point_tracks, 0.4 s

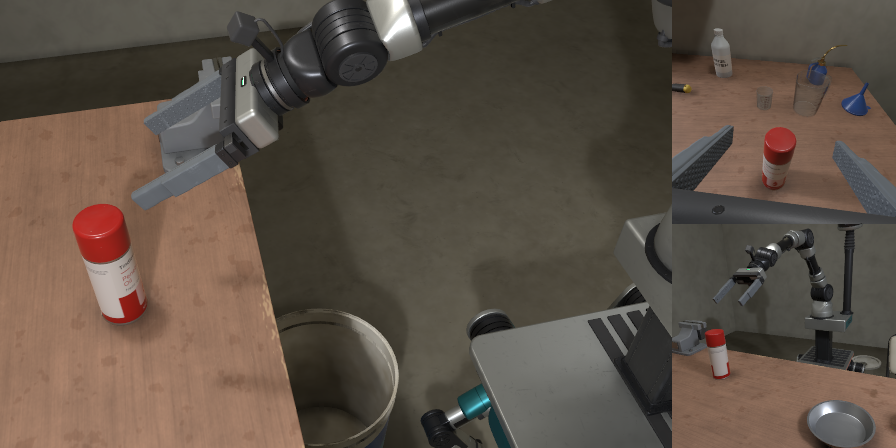R -218 -78 875, -85 42 31, -9 -70 71, 128. Camera 827, 0 -71 -70
0: (232.9, 109.0, 0.837)
1: (145.1, 199.0, 0.822)
2: (156.7, 119.6, 0.927)

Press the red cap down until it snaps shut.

0: (247.0, 100.9, 0.830)
1: (159.1, 191.8, 0.816)
2: (169.0, 112.5, 0.921)
